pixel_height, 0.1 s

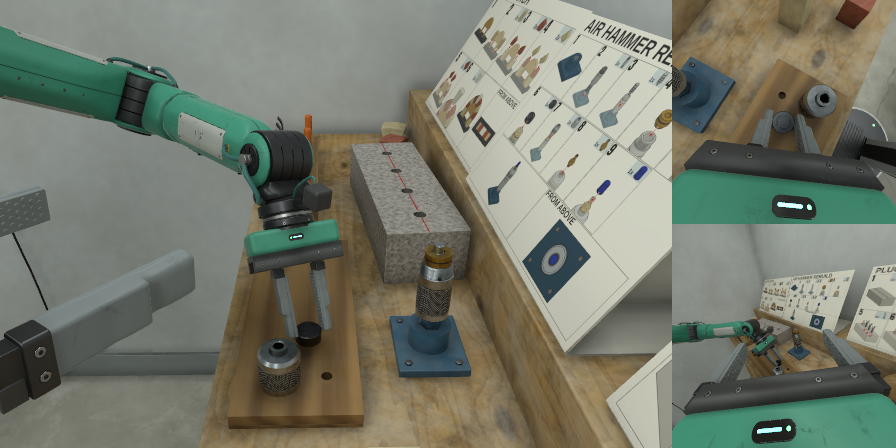R -125 146 245, 56 7 83, 83 0 -56, 110. L -29 434 535, 20 83 -52, -93 0 -36, 32. Base. Camera 498, 1 48 88, 100 -1 0

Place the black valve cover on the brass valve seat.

R087239352500500500500 L317296102500489500490 B500500500
